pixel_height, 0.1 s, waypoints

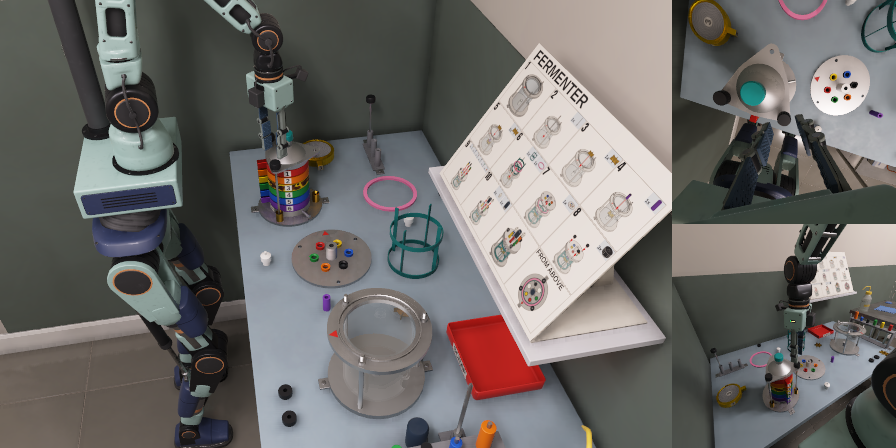R -150 820 1202, -1 100 0, 72 0 -70, 42. Base. Camera 1065, 0 67 75, 100 0 0

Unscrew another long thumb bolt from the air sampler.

R274149232 B500500500
